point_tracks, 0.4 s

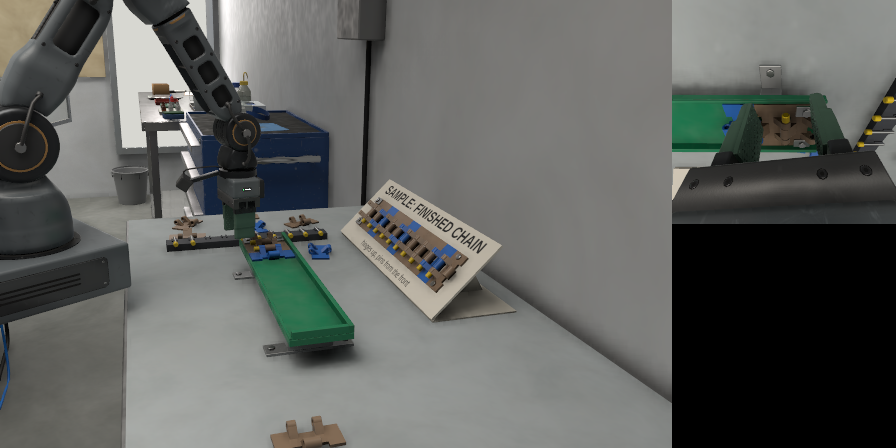R -187 7 1213, -2 96 29, -47 -26 84, 50. Base. Camera 459, 2 -96 -29
0: (236.6, 165.4, 1.178)
1: (244.4, 231.5, 1.183)
2: (232.1, 221.7, 1.243)
base: (0.000, 0.000, 0.000)

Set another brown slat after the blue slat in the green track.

0: (211.3, 158.1, 1.265)
1: (228.8, 218.5, 1.280)
2: (198.1, 212.1, 1.319)
